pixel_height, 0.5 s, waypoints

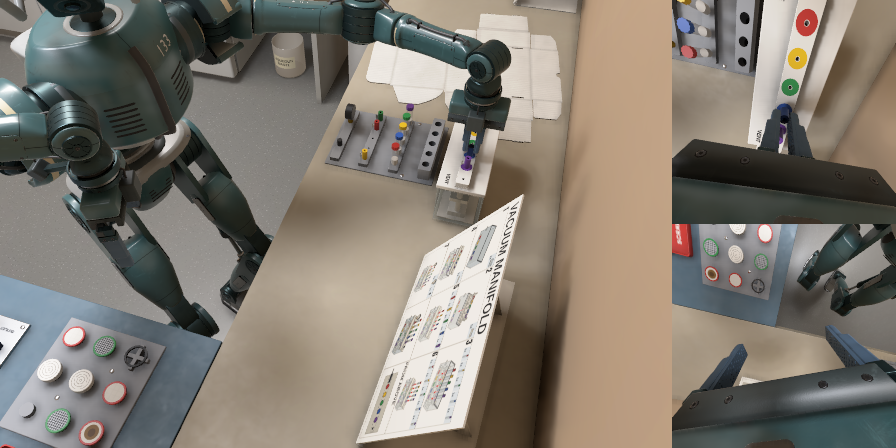R -357 685 530, 0 100 -1, -15 1 99, 110. L 251 826 838, 1 100 0, 95 -1 -32, 12. Base. Camera 992, -3 79 61, 100 4 0

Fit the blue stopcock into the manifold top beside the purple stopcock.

R128228308500500500500 L471144166500500501513 B500500500
